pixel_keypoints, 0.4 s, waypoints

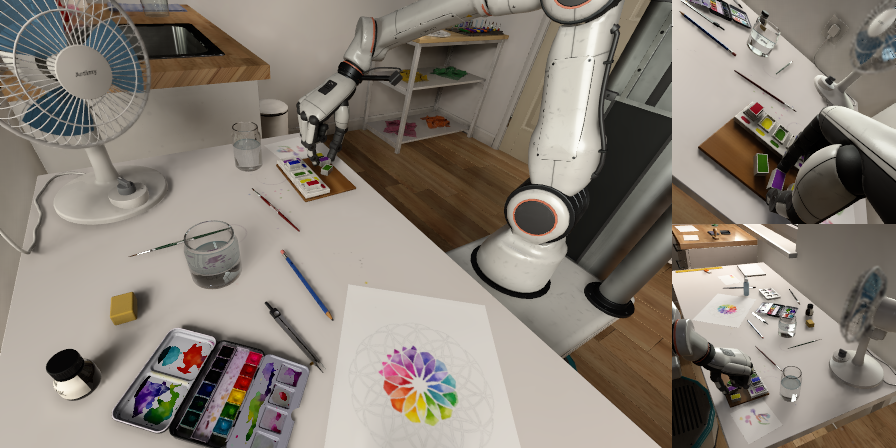R -32 -173 848, -7 78 63, -81 32 -49, 11, tips 21 43 176, 22 89 178, 9 61 97, -14 58 87, -30 57 78. Base. Camera 436, 7 -77 -63

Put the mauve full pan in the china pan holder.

R484310474485381473479383479t501510497i501489497m500500494r500501494l500501496 B500500500
